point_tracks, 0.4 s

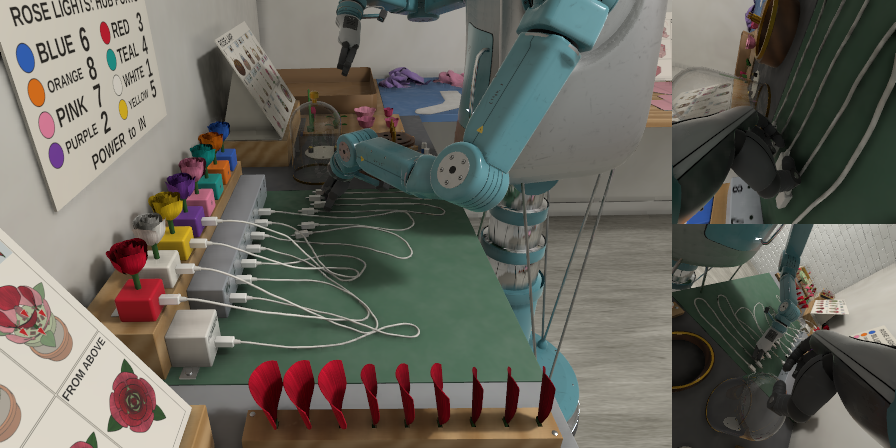R 17 -365 1205, -22 85 48, -2 48 -87, 9, tips 18 30 106, 18 64 108, 6 44 74. L -26 -43 1151, -44 78 44, -1 48 -88, 8, tips 18 -30 106, 18 -64 108, 7 -44 74. Base. Camera 512, -3 -88 -48
0: (353.5, 23.8, 1.147)
1: (342.1, 73.5, 1.217)
2: (342.1, 76.0, 1.192)
3: (0.018, 0.030, 0.106)
4: (0.018, 0.064, 0.108)
5: (0.006, 0.044, 0.074)
10: (346.9, 161.9, 1.098)
11: (323.6, 207.4, 1.138)
12: (323.9, 202.0, 1.163)
13: (0.018, -0.030, 0.106)
14: (0.018, -0.064, 0.108)
15: (0.007, -0.044, 0.074)
base: (0.000, 0.000, 0.000)

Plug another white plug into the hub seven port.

0: (353.5, 23.9, 1.147)
1: (342.1, 73.5, 1.218)
2: (342.1, 76.2, 1.192)
4: (0.017, 0.064, 0.108)
10: (342.8, 162.0, 1.099)
11: (319.7, 207.5, 1.139)
12: (320.2, 202.1, 1.163)
13: (0.018, -0.031, 0.107)
14: (0.018, -0.063, 0.108)
15: (0.007, -0.044, 0.073)
